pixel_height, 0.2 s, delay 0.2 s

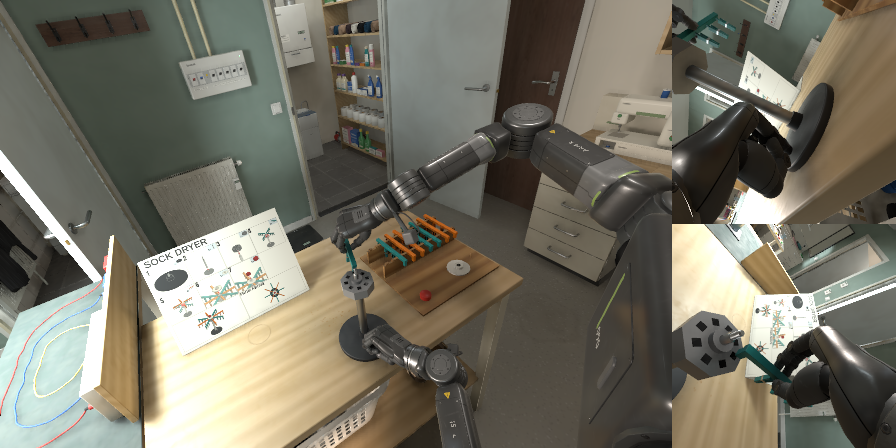R -41 493 616, -26 90 35, -96 -20 -20, 8, tips 15 35 124, 24 57 125, 6 58 125, -10 43 57, -22 42 52. L -17 738 479, -65 74 18, 37 52 -77, 0, tips 21 -44 80, 17 -51 125, 6 -43 75, -10 -40 66, -22 -38 60. Base. Camera 758, -8 56 82, 99 15 0

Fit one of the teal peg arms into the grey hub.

R347247260500500500492t500505499i499497499m500496499r500500500l500500500 L370352011498500499500t500500500i501503498m500500501r500500500l500500500 B500500500
